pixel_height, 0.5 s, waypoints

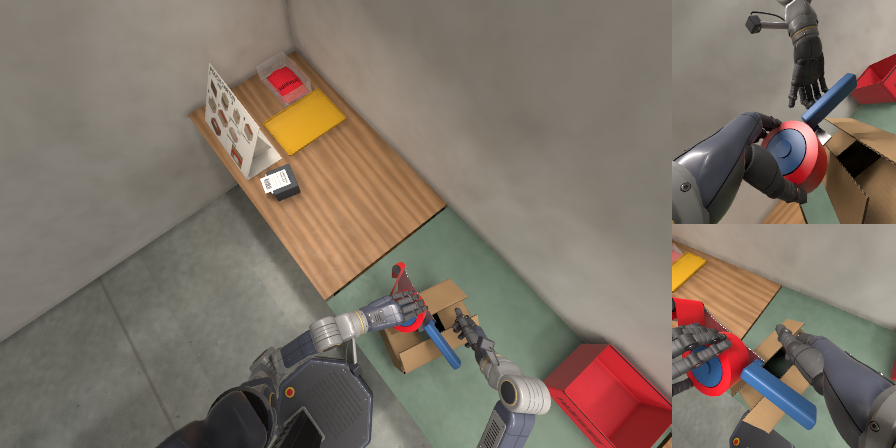R 261 898 -9, -64 77 5, 56 43 71, 0, tips 64 96 80, 23 80 105, 5 84 111, -14 79 106, -32 68 91. L 146 899 61, 54 80 28, -79 59 -16, 96, tips 15 9 123, 21 -111 122, 4 -105 125, -13 -99 123, -28 -99 105. Base. Camera 1266, -4 94 33, 100 4 0

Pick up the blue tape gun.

R423347341t500500500i500500500m500500500r500500500l500500500 L401310369500500500491t496472501i494538507m504520499r504507501l500500500 B500500500
